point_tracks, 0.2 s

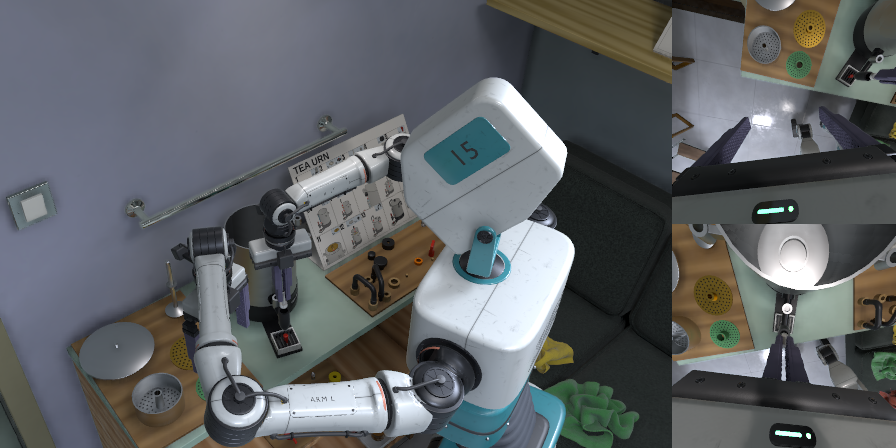R -122 161 1656, -1 76 65, 94 -22 27, 7. L -221 232 1402, -2 76 65, 51 -56 66, 128. Base. Camera 1384, 1 -76 -65
0: (279.8, 255.0, 1.578)
1: (276.5, 294.5, 1.652)
2: (287.5, 291.6, 1.660)
10: (215.3, 300.1, 1.323)
11: (243.4, 318.1, 1.450)
12: (197.0, 368.9, 1.353)
base: (0.000, 0.000, 0.000)

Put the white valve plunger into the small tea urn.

0: (280.5, 255.7, 1.580)
1: (278.4, 294.8, 1.655)
2: (286.6, 292.5, 1.661)
10: (215.4, 300.0, 1.323)
11: (243.6, 318.0, 1.451)
12: (197.1, 368.8, 1.353)
